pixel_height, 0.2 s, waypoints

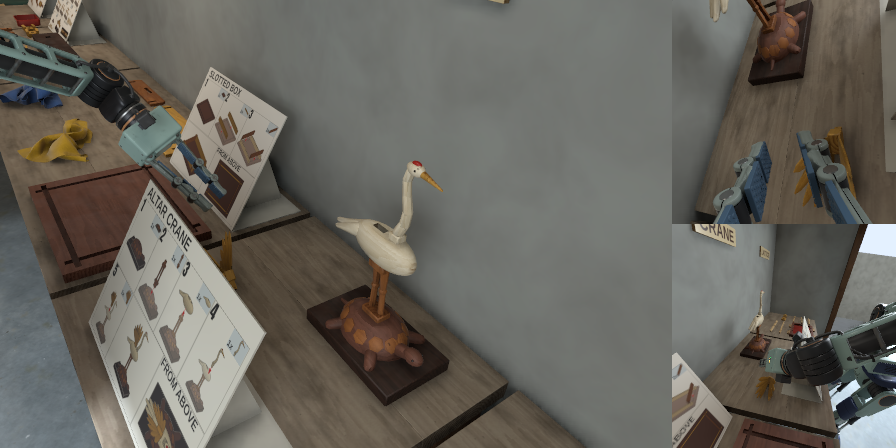R -219 503 855, 71 67 -23, -52 28 -80, 29. Base. Camera 691, 3 55 84, 100 -6 0

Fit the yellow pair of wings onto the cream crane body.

R179218124498511501500 B500500500
